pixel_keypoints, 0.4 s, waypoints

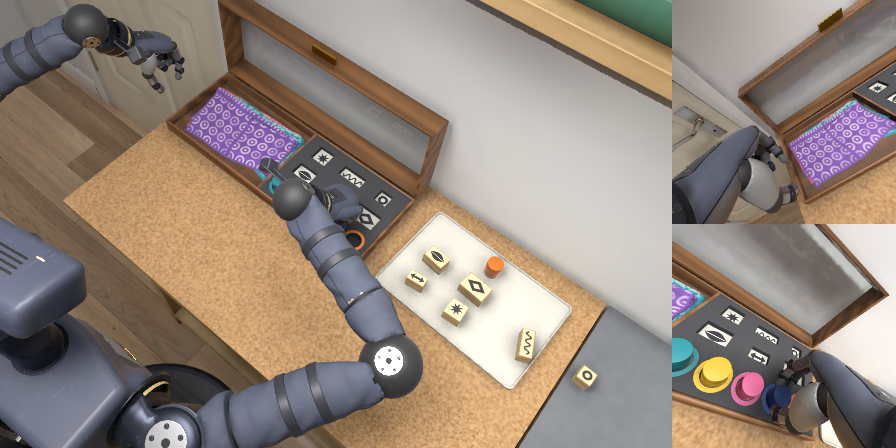R -4 -8 1193, -2 51 86, 76 -55 34, 24, tips 15 26 124, 25 64 125, 6 66 125, -10 42 56, -22 41 51. L -345 -297 1224, 5 55 83, -64 66 -40, 19, tips 15 -23 124, 15 -70 126, 6 -43 74, -10 -41 66, -21 -39 60. Base. Camera 1081, 2 -51 -86

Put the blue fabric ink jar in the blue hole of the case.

R499443500490500501504486499t500502500i499499500m500499499r500501500l501499501 L316214500327292501339278499t500499500i500500500m500500500r500500500l500500500 B500500500
